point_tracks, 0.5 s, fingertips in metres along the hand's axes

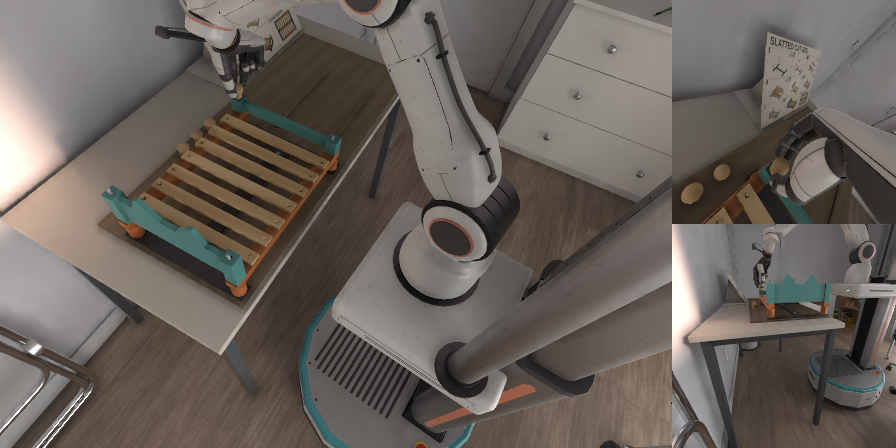R -260 -360 1013, -7 54 84, 9 -83 55, 32, tips 22 40 177, 34 93 178, 9 93 178, -14 57 94, -30 55 85. Base. Camera 1617, 8 -53 -84
0: (227.6, 41.3, 0.912)
1: (232.5, 90.9, 0.998)
2: (237.1, 78.2, 1.027)
3 thumb: (0.022, 0.040, 0.177)
4 index: (0.034, 0.093, 0.178)
5 middle: (0.009, 0.093, 0.178)
6 ring: (-0.014, 0.057, 0.094)
7 little: (-0.030, 0.055, 0.085)
base: (0.000, 0.000, 0.000)

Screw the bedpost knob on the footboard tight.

0: (228.4, 41.2, 0.911)
1: (236.0, 87.9, 1.004)
2: (234.0, 80.4, 1.019)
3 thumb: (0.022, 0.049, 0.175)
4 index: (0.034, 0.086, 0.178)
5 middle: (0.009, 0.086, 0.177)
6 ring: (-0.014, 0.057, 0.092)
7 little: (-0.030, 0.055, 0.083)
